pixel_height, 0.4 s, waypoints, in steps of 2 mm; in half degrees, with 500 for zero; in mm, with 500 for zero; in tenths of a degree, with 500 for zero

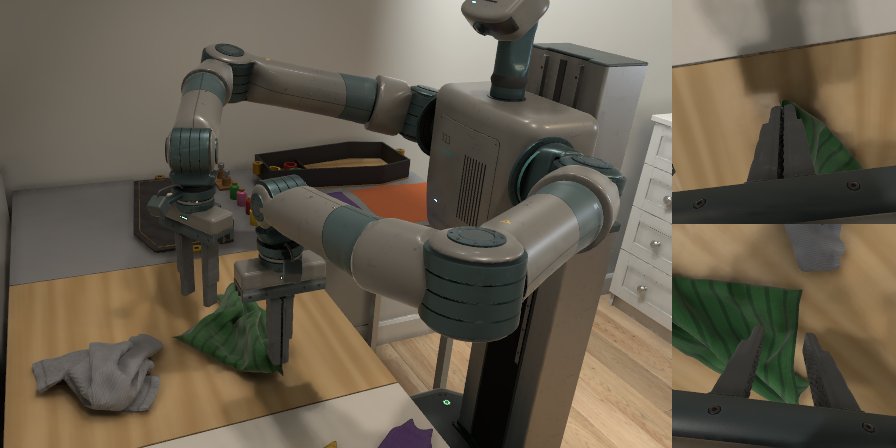R -205 583 947, 0 100 0, -81 0 59, 44. L -56 609 819, 0 100 0, -91 0 -41, 2. Base. Camera 1423, 2 42 91, 100 -6 0

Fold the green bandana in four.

R190315407499484501500 L278353407500500500498 B500500500
